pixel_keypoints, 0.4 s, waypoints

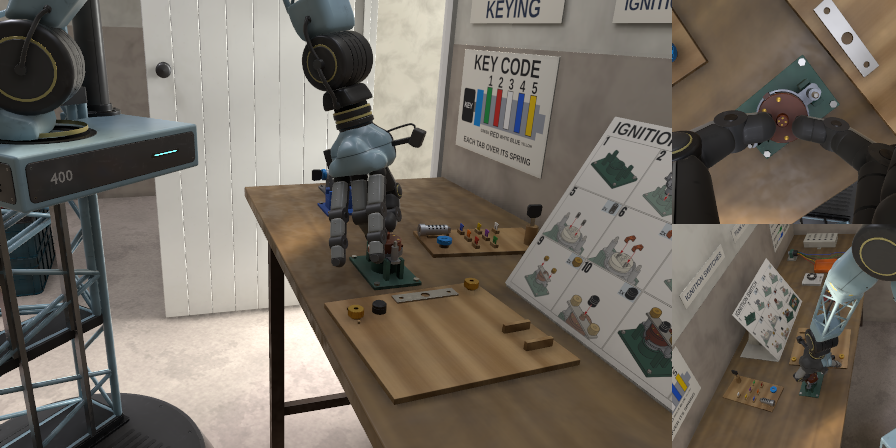R 80 14 894, 28 94 22, -42 32 -85, 14, tips 0 -20 158, 30 114 166, 0 17 160, -30 116 164. Camera 376, 3 -94 -33

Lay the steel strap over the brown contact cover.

R528400498552501501544513496t500499500i500510492m500500500r500508494
